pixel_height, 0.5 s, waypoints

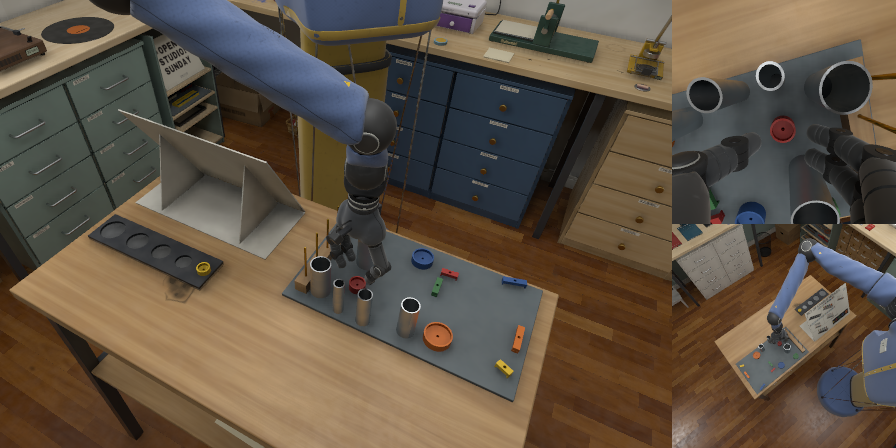R 68 769 664, 0 100 -1, -68 1 73, 50, tips 0 -37 176, 15 35 178, -15 35 178. Base. Camera 853, 2 70 72, 100 -3 0

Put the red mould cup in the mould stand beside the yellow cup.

R356280037500500500499t500500500i500500500 B500500500
